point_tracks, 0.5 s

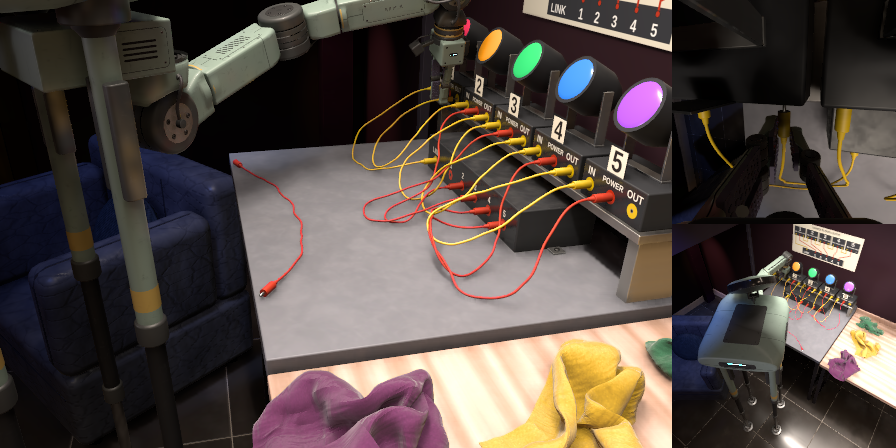R 248 -304 1439, 2 75 66, 21 65 -73, 12. Base. Camera 516, 0 -90 -44
0: (445.9, 45.5, 1.360)
1: (438.5, 90.2, 1.451)
2: (443.0, 96.9, 1.427)
base: (0.000, 0.000, 0.000)

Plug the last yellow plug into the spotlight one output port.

0: (451.1, 45.7, 1.361)
1: (444.9, 91.4, 1.449)
2: (447.8, 95.7, 1.434)
